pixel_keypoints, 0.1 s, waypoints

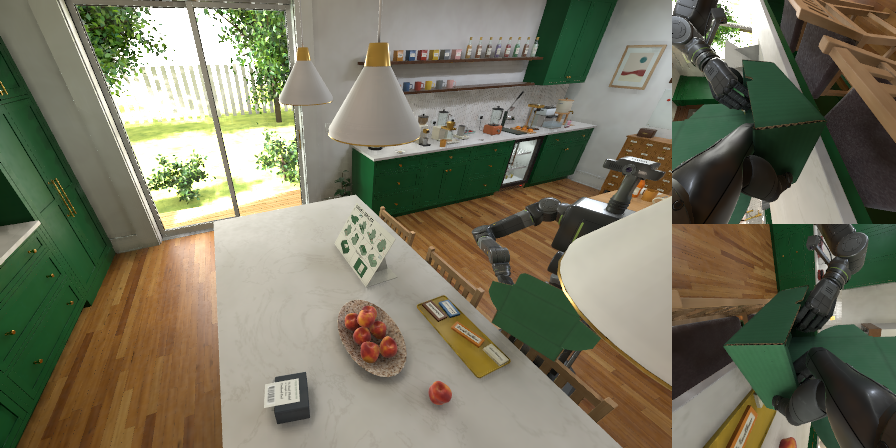R 689 353 1163, -48 88 3, 66 38 -65, 5, tips 16 35 124, 21 54 125, 4 55 126, -12 56 121, -27 52 109. L 833 455 1035, -52 85 -5, 67 38 -64, 5, tips 11 -36 123, 21 -56 124, 4 -55 126, -13 -56 122, -27 -57 109. Base. Camera 1042, -1 -85 -53

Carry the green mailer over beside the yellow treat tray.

R679589496663625495666628502t502519493i500492498m500492496r500499500l501500500 L739641498725685502721682495t502481493i500503499m501510495r501502499 B541553505
